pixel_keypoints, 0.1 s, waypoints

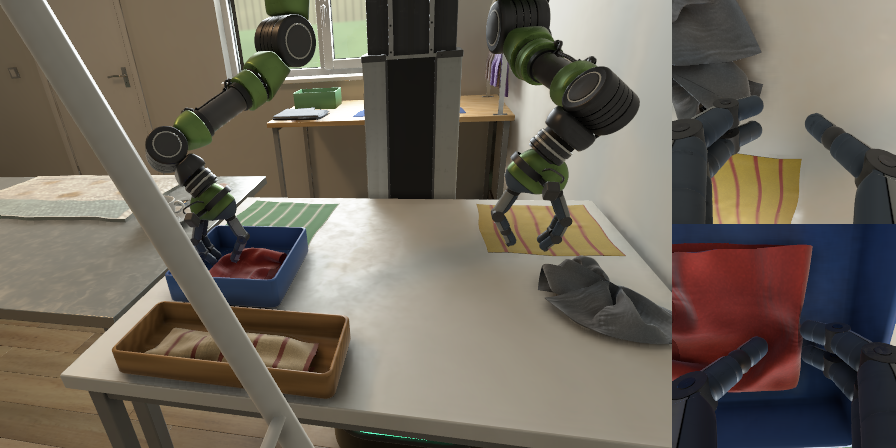R -231 64 870, 8 90 42, -98 -1 20, 26, tips 0 -22 146, 12 21 146, -12 21 147. L 326 24 716, 7 90 43, -97 -3 23, 34, tips 0 26 145, 12 -25 147, -12 -25 147. Base. Camera 451, -7 -90 -42

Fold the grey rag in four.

R374456494395537495378537493t500499500i500501500m500501499 L699419501674518500705520502t500500501i500499500m500499501 B499500500
